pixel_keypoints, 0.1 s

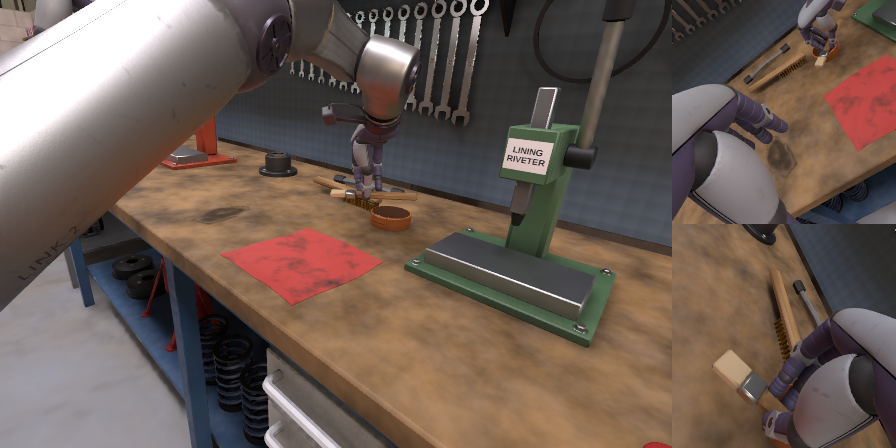R 57 -69 684, 5 90 44, -10 -44 89, 11, tips 17 35 137, 24 64 137, 5 61 139, -12 58 133. L -310 -178 456, -5 93 36, -67 24 -71, 106, tips 17 12 136, 28 -115 137, 5 -116 138, -18 -116 134. Camera 274, 5 -93 -36

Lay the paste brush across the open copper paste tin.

R538356536538447547537441531t501513496i499493497m500493496r500500500 L245141500205294500315299500
